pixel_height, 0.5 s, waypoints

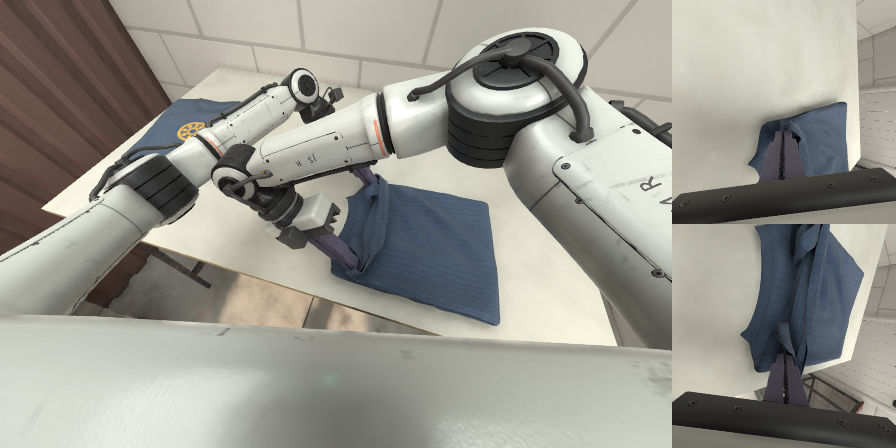R 28 422 182, 62 76 -19, 74 -65 -20, 3. L 88 423 402, 62 77 -18, 74 -64 -21, 4. Base. Head 3 57. Camera 468, 0 84 54, 100 0 0

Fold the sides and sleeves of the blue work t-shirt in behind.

R349260045500500500515 L369180045500500500515 B500500500 E501500
